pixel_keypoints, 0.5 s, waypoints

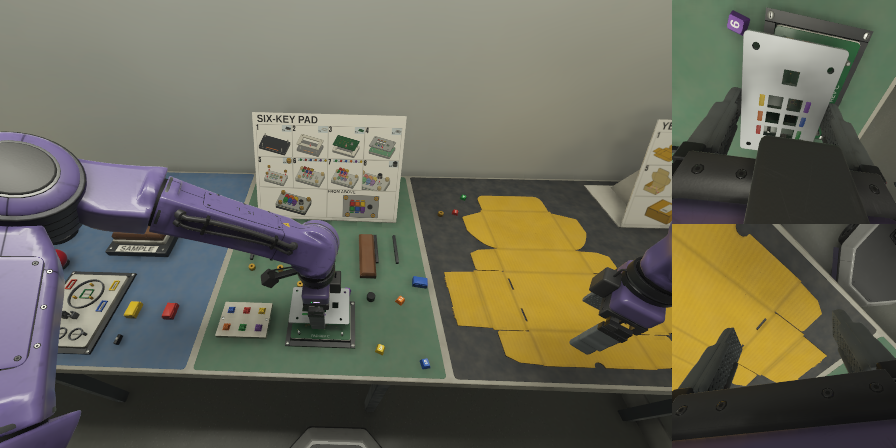R 446 172 493, 0 66 75, -66 56 -50, 94. L -36 175 619, 0 66 75, -3 75 -66, 84. Base. Camera 636, 0 -66 -75

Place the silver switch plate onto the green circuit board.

R807594500757610500744682500 L482597501482667506485607496 B500500500
